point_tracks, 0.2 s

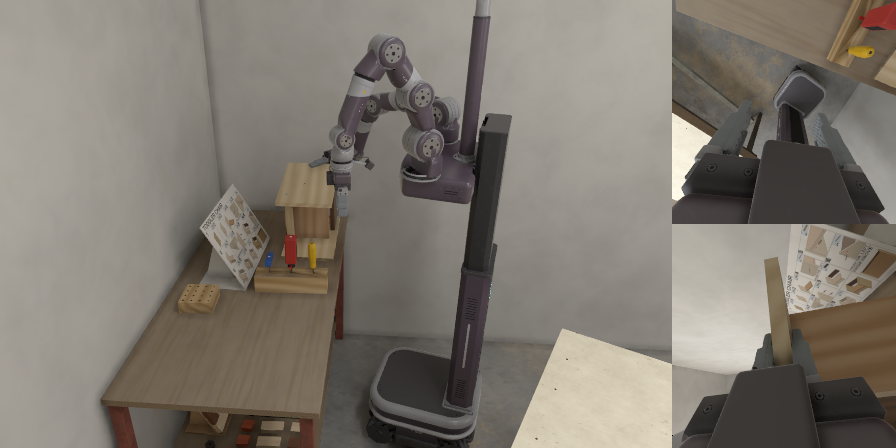R -101 -238 2273, -83 36 -43, 2 79 61, 22. L 17 -56 1660, 0 89 45, -7 -45 89, 80. Base. Camera 1908, 0 -89 -45
0: (334.8, 159.0, 2.325)
1: (311.3, 163.3, 2.260)
2: (311.8, 171.7, 2.286)
10: (340.7, 169.4, 1.605)
11: (339.2, 198.7, 1.704)
12: (341.7, 212.2, 1.615)
base: (0.000, 0.000, 0.000)

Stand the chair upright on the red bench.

0: (334.3, 153.2, 2.314)
1: (310.8, 160.6, 2.260)
2: (311.1, 164.5, 2.273)
10: (340.8, 169.4, 1.605)
11: (339.4, 198.7, 1.704)
12: (341.8, 212.2, 1.615)
